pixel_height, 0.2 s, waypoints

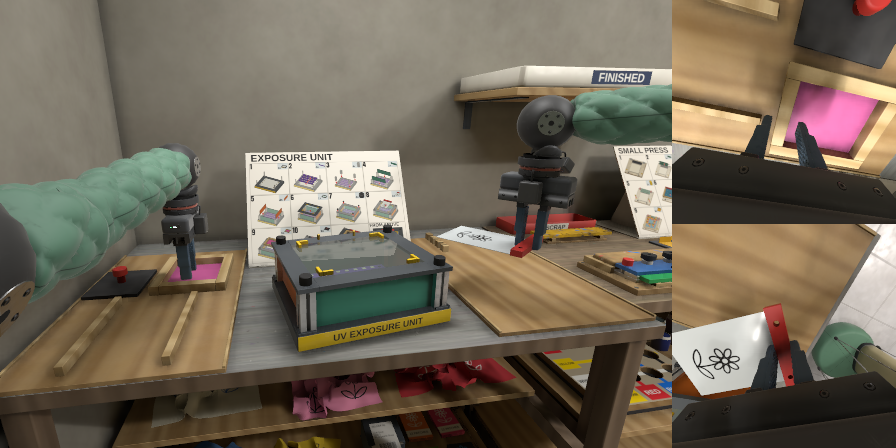R 352 216 633, 0 100 -1, 72 0 -69, 19. L -301 296 691, 0 100 1, -16 -1 99, 34. Base. Camera 353, 0 28 96, 100 0 0

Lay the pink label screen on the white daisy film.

R499236140501460500481 L187268058500500500500 B500500500
